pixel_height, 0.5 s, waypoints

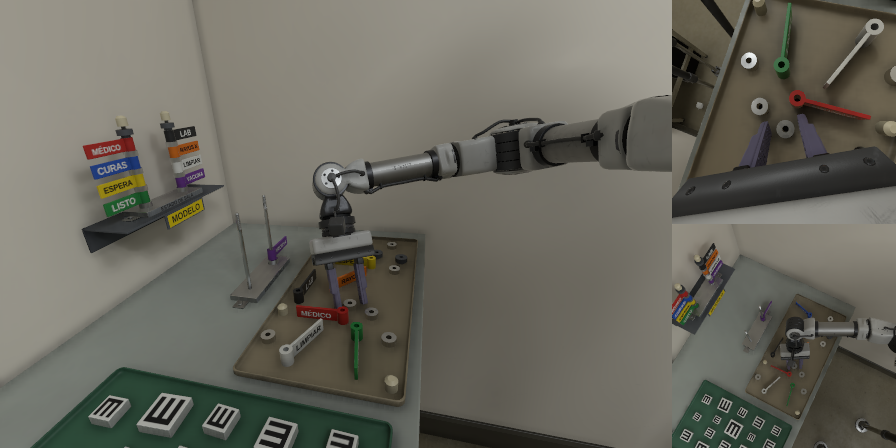R 8 360 503, 13 88 -45, -97 1 -26, 38. Camera 381, -2 38 92, 100 5 0

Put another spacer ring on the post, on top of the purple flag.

R350299021500500500462
